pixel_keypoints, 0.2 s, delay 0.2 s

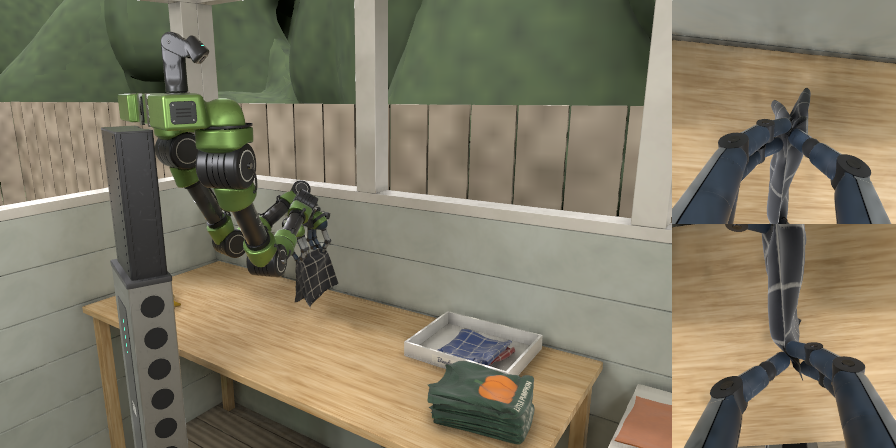R -146 124 2073, 9 94 33, 79 14 -60, 2, tips 0 -2 144, 12 11 146, -12 23 145. L -63 97 2175, 9 94 33, 79 13 -60, 0, tips 0 13 145, 12 -1 147, -12 -7 145. Base. Camera 1659, -2 -97 -25

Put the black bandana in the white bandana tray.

R459492497461536497463537500t500506498i500493498m500500500 L482481499486525501484525498t500492497i500507497m500504499 B500500500
